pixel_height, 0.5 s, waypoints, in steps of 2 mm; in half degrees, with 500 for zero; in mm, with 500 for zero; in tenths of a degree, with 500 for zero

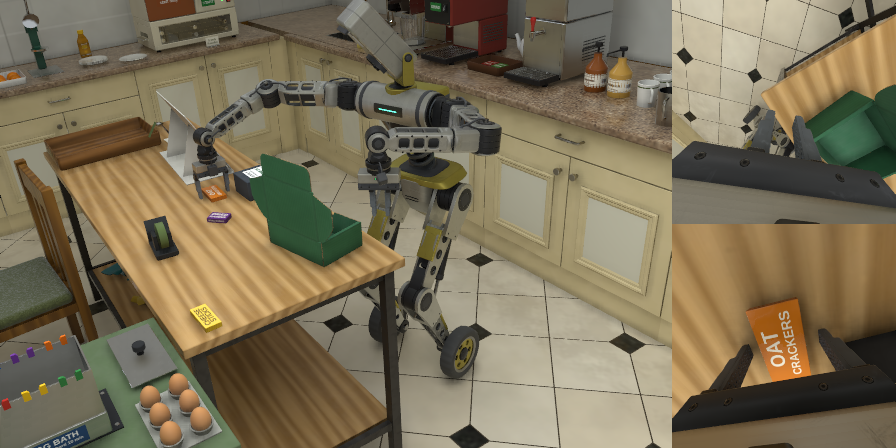R -523 966 2160, 0 100 0, 88 0 48, 92. L 57 818 1615, 0 100 -1, -98 0 18, 26. Base. Camera 1781, -4 46 88, 100 8 0

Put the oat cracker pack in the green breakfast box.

R213191407500499500457 L380210481 B500500500
